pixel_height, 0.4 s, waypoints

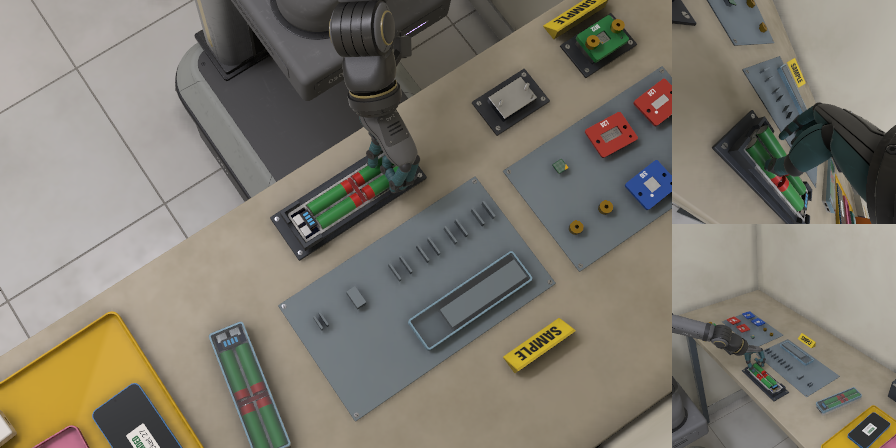R 69 1195 410, -18 96 -22, 57 -8 -82, 20, tips 10 15 105, 12 60 105, 5 36 62. Base. Camera 1230, 0 96 28, 100 0 0

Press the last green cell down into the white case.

R386171048500500499489t505510499i500499500m500500500 B500500500
